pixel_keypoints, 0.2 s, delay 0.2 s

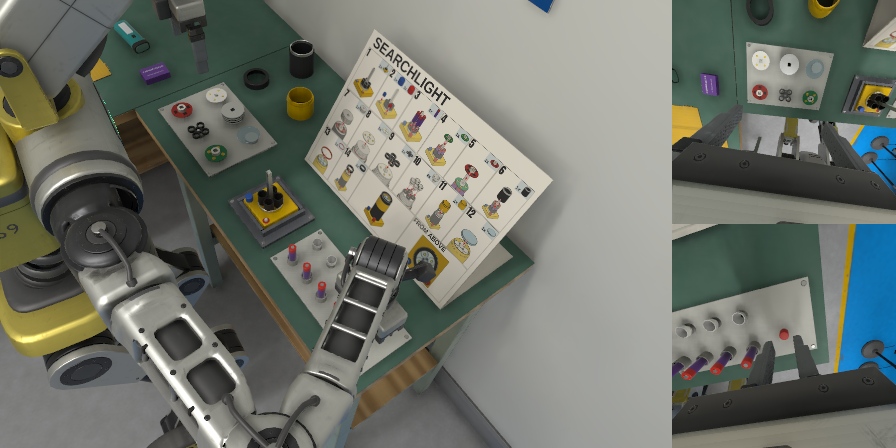R 44 168 867, -7 56 83, 59 69 -42, 27. L -269 -325 980, -6 56 83, 50 73 -46, 110. Base. Camera 860, 6 -56 -83

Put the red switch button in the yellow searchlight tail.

R535606508517639507535672507 L342147500 B500500500
